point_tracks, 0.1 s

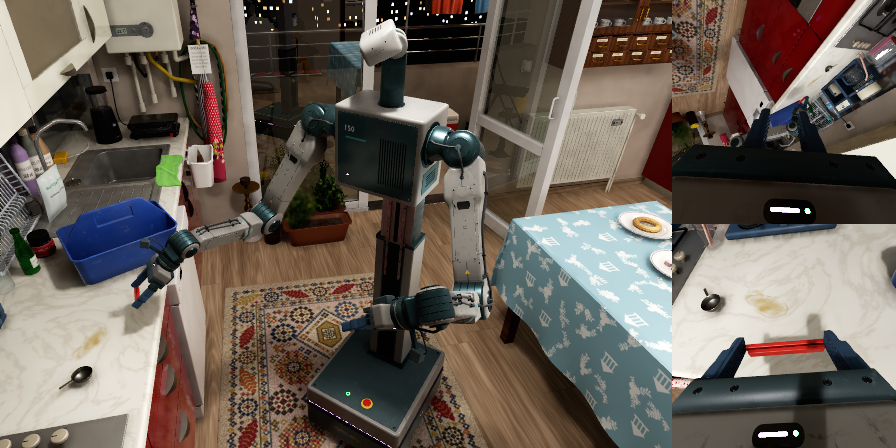R -598 209 1373, -70 72 4, -39 -42 82, 99. L 39 230 1027, -76 32 57, -64 -17 -75, 34. Camera 1012, 0 -84 -54
0: (163.0, 264.2, 1.369)
1: (136.3, 303.9, 1.325)
2: (135.1, 282.4, 1.422)
10: (396.8, 314.4, 0.959)
11: (344.7, 325.4, 1.007)
12: (359.5, 325.4, 1.048)

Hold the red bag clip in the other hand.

0: (162.8, 255.1, 1.334)
1: (143.7, 298.0, 1.284)
2: (137.4, 283.0, 1.373)
10: (373.0, 312.3, 0.949)
11: (321.7, 317.9, 1.003)
12: (337.9, 318.1, 1.043)
